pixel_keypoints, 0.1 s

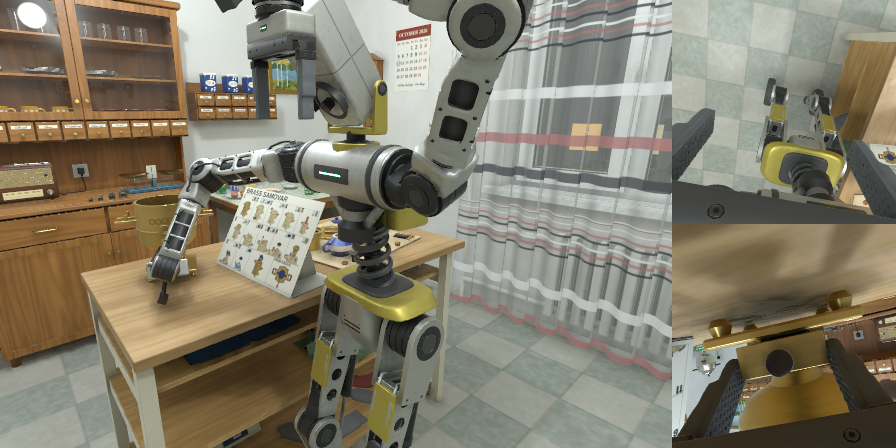R -521 144 1249, -33 12 94, -94 10 -34, 68. L -77 -164 575, 1 96 27, -61 -21 76, 110. Base. Camera 524, -1 -96 -27

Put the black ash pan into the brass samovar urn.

R332565501347564500322568503 L442194500
